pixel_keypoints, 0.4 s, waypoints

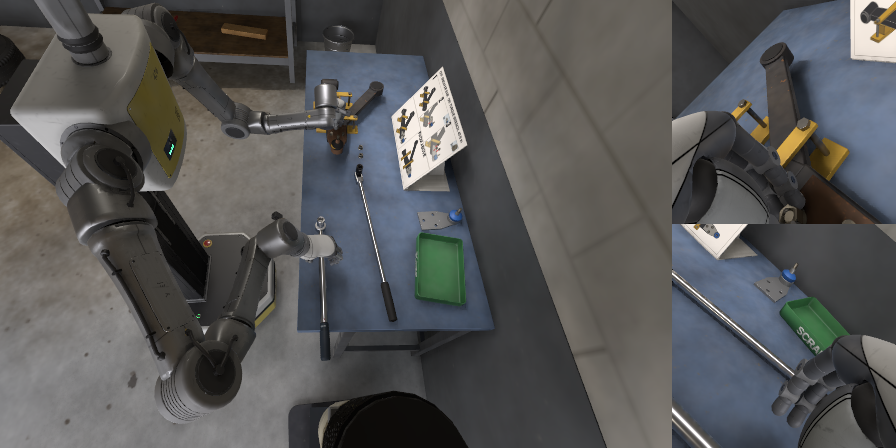R -48 99 956, -7 49 87, 97 -19 18, 43, tips 14 21 134, 25 81 135, 7 80 136, -11 81 131. L 5 -409 1309, -6 51 86, -35 80 -49, 9, tips 16 -37 134, 26 -62 135, 6 -64 134, -11 -47 60. Base. Camera 1025, 7 -50 -87

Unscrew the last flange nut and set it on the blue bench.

R484520500472551499494543501t500499500m500500500r500500500 L503314499502352503499348497t500489496i498506498m500505498r500500500 B500500500
